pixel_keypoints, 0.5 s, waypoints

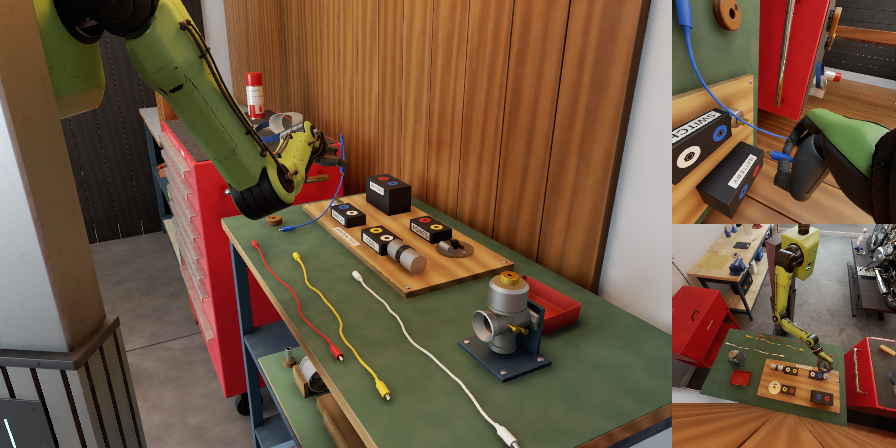R 23 -152 1320, 81 22 54, -49 -24 84, 0, tips 18 36 106, 19 58 108, 6 45 62, -10 43 56. Base. Camera 518, -3 -93 -38

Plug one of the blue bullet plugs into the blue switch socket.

R474433519513455519507451523t500504498i501494497m500499501r500500500 B500500500
